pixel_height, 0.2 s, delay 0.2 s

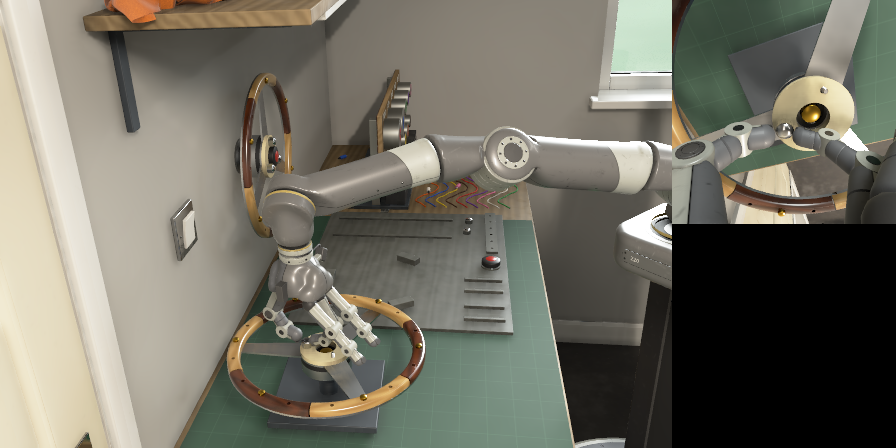R -98 750 1083, 2 100 -1, 88 -3 -47, 18, tips 0 -22 158, 30 124 157, 0 19 160, -30 125 157. Base. Camera 879, -2 43 90, 100 6 0

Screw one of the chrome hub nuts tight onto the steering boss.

R305340130500535500482t500506497i500500500m500491497r500498501 B500500500
